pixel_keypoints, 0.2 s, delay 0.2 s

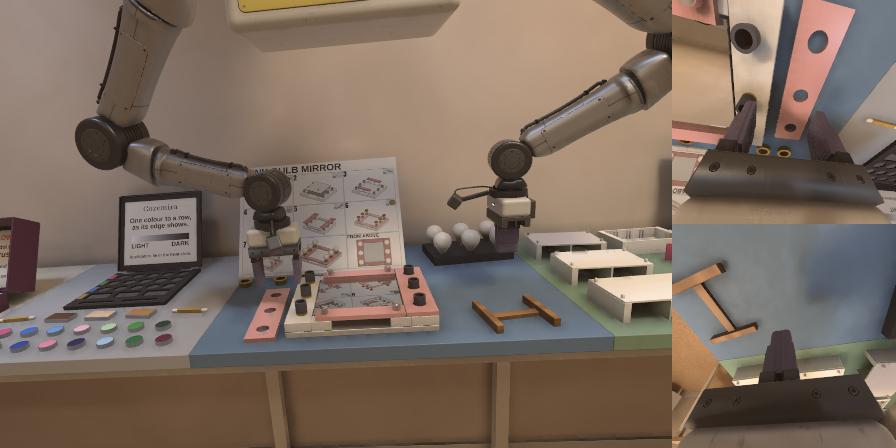R 343 44 809, 7 97 24, 6 -24 97, 0. L -112 104 797, 8 97 24, -100 8 4, 63. Base. Camera 361, -8 -97 -24

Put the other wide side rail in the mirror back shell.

R670443500670533500666529500 L423510509411598509451593509 B500500500
